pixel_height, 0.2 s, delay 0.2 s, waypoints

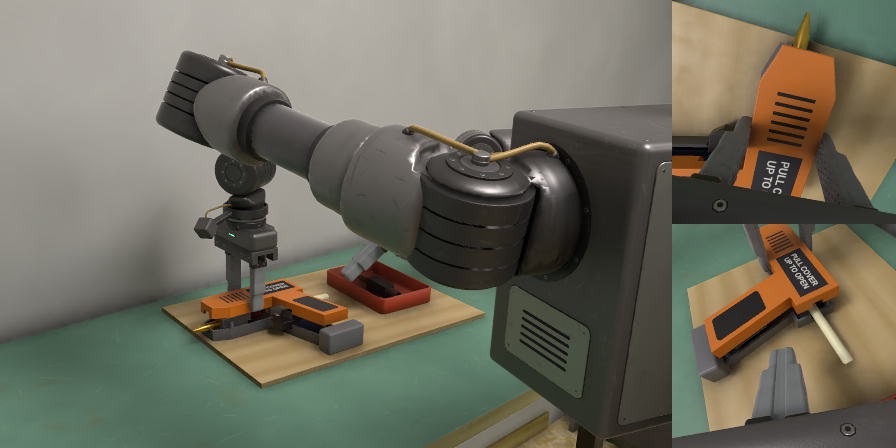R 39 460 1219, -70 65 -31, -40 0 92, 0. L -128 488 1170, 0 100 -1, -63 0 78, 54. Base. Camera 548, 1 30 95, 100 -3 0

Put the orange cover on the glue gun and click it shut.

R350271089 L245301051500500500490 B500500500
